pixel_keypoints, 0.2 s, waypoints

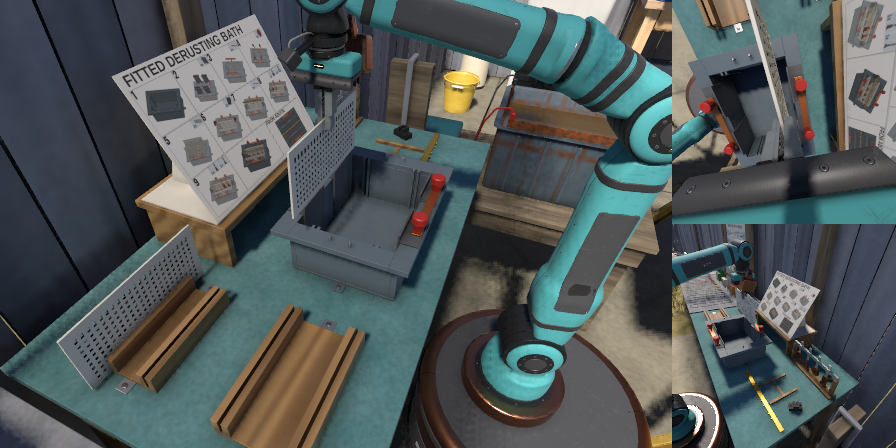R -18 -183 744, 0 77 64, -91 -27 31, 3. Base. Camera 639, 0 -76 -65

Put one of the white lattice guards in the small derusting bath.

R509271584513365578504361575 B500500500
